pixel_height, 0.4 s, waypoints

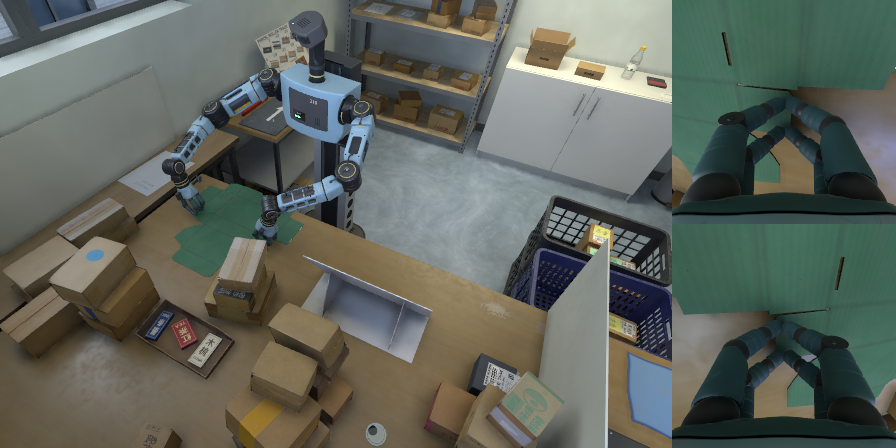R -573 1164 1195, 24 96 -12, 85 -27 -45, 0, tips 19 -9 134, 19 5 130, -19 6 130, -19 -7 131. L -260 1165 1029, -23 96 13, 85 27 -45, 0, tips 18 8 133, 19 -6 130, -19 -6 130, -19 8 131. Base. Camera 1186, 2 72 70, 100 -3 0

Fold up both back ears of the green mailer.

R204208047499507499500t500510496i500498499m500497499r500504498 L264239047500507501500t500491496i500504498m500503499r500494498 B500500500
